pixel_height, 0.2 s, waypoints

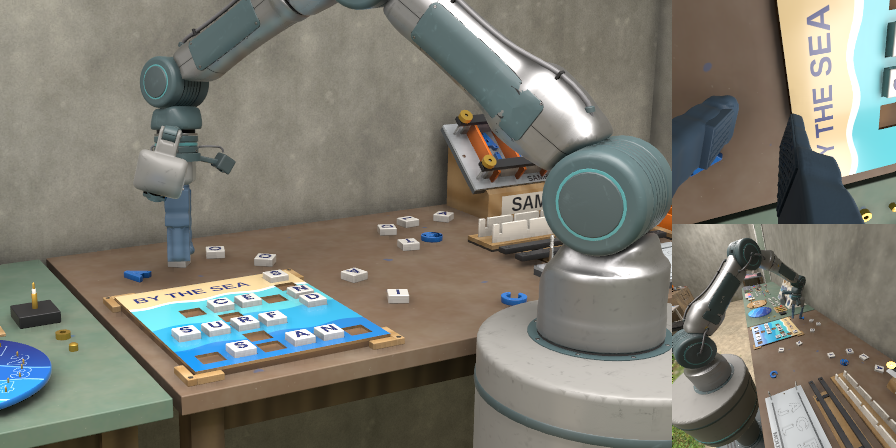R -229 470 1573, 2 98 -19, 6 -19 -98, 37. Base. Camera 528, 0 26 97, 100 0 0

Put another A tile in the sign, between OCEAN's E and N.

R176246052501501500500 B501499500
